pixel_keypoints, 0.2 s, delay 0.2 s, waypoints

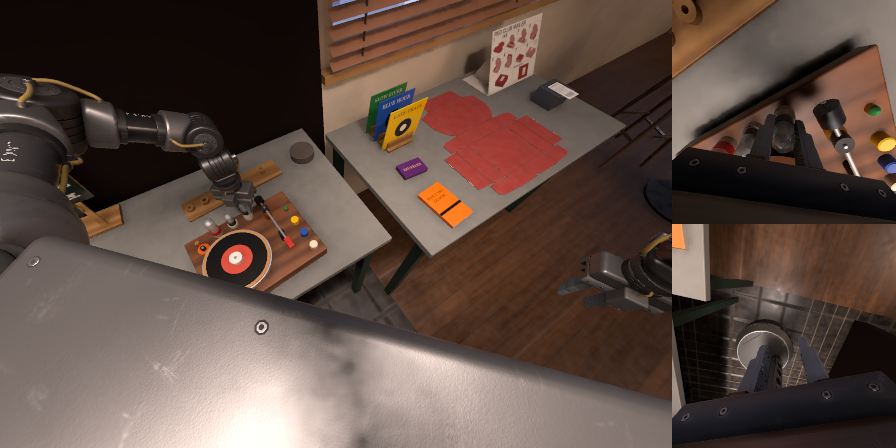R 490 145 494, -1 49 87, 85 46 -26, 38. L -295 -48 786, 0 49 87, 99 10 -5, 24. Base. Camera 753, 0 -49 -87

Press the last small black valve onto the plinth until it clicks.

R803579499723593500754616500 L396445510412479510407479509 B500500500
